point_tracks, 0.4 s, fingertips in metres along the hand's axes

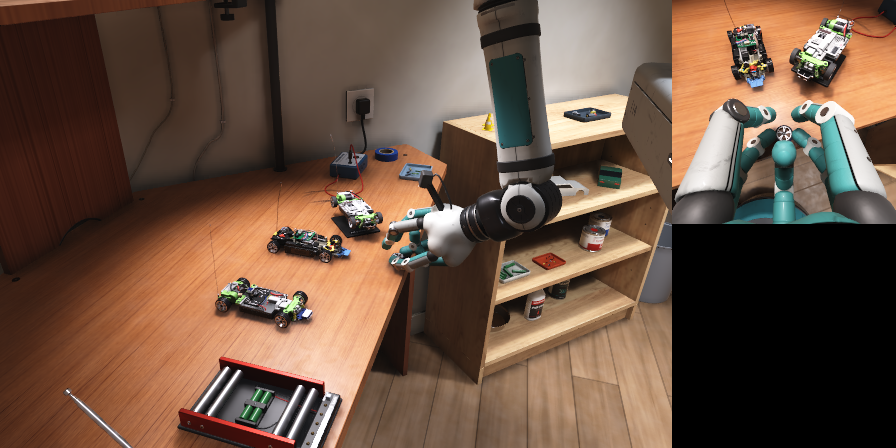R 114 49 895, -65 31 69, 73 48 48, 30, tips 0 -29 146, 27 -9 147, 11 16 148, 13 -17 93, -18 -5 148. Camera 475, -1 -89 -46
0: (454.7, 230.4, 0.812)
1: (389.8, 244.3, 0.883)
2: (408.8, 257.1, 0.907)
3 thumb: (0.000, -0.029, 0.146)
4 index: (0.027, -0.009, 0.147)
5 middle: (0.011, 0.016, 0.148)
6 ring: (0.013, -0.017, 0.093)
7 little: (-0.018, -0.005, 0.148)

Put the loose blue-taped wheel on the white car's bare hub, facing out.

0: (456.1, 216.2, 0.801)
1: (390.9, 231.9, 0.873)
2: (409.0, 244.5, 0.895)
5 middle: (0.007, 0.013, 0.147)
6 ring: (0.013, -0.016, 0.093)
7 little: (-0.014, -0.001, 0.146)
